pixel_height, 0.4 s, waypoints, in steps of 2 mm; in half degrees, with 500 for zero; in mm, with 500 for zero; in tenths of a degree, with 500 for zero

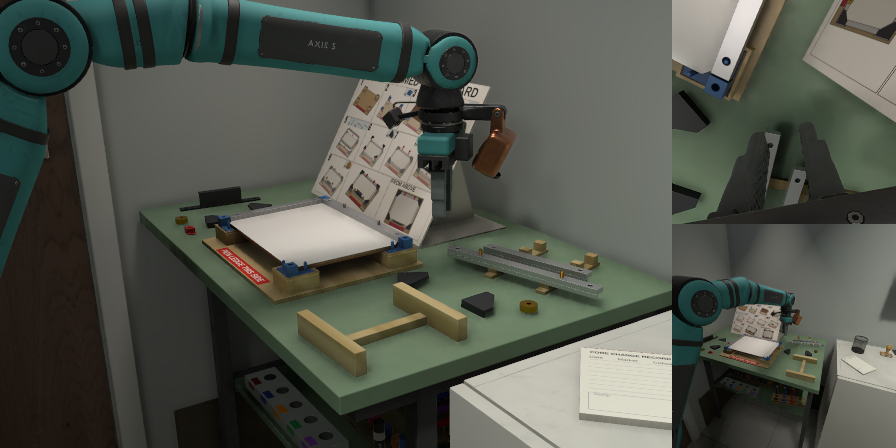R 147 371 1178, 0 100 0, 36 0 93, 25. Base. Camera 1258, -1 32 95, 100 5 0

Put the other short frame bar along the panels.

R534230435500547500500 B500500500
